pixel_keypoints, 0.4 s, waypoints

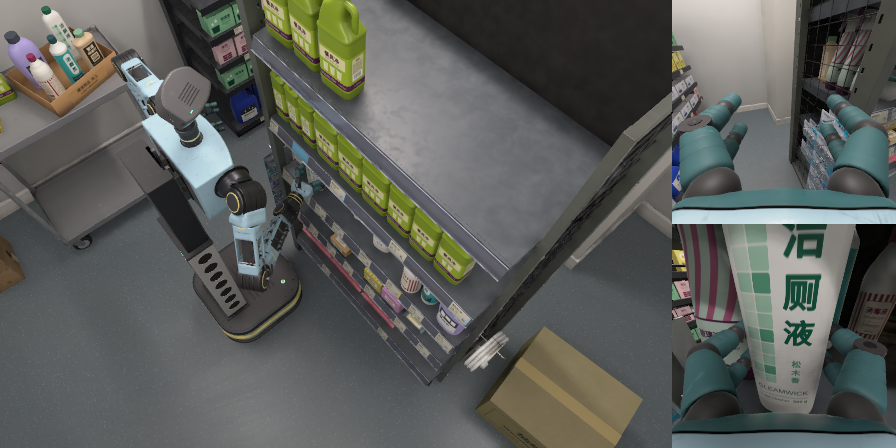R -78 -207 1881, 49 -77 40, 87 41 -26, 63, tips 18 -38 131, 19 42 131, -19 42 131, -19 -38 131. L -484 -437 2015, 94 -30 13, 33 82 -46, 89, tips 19 52 131, 19 -52 131, -19 -52 131, -19 52 131. Base. Camera 1655, -3 -48 -88

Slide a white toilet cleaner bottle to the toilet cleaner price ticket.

R460456502468416501483426503t500506499i500490499m500490499r500510499 L353351500384352501379327499t500500500i500500500m500500500r500500500 B500500500
